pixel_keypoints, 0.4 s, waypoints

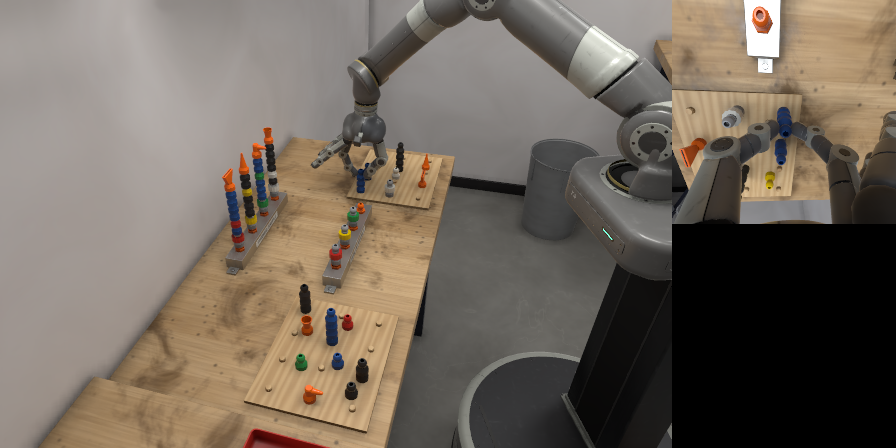R 71 -147 1491, -3 80 61, -96 -19 21, 14, tips 0 -18 176, 30 125 157, 0 19 178, -30 124 158. Base. Camera 840, -2 -80 -60

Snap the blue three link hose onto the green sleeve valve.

R527350484528410486521409484t500508497i500487510m500488496r500488509 B500500500
